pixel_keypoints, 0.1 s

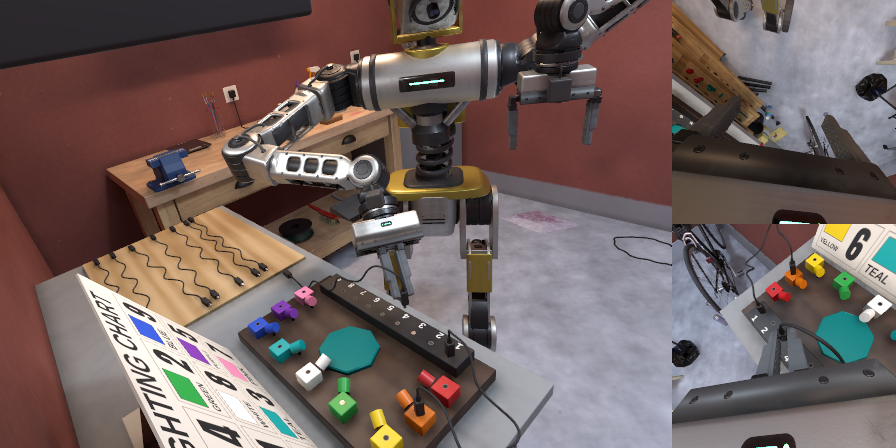R 106 106 646, 23 93 -30, -97 21 -9, 11. L 387 -153 728, 15 87 47, 96 -2 -27, 110. Base. Camera 524, -15 -87 -47

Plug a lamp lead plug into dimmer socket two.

R545497500570597499558602501 L717270500 B500500500
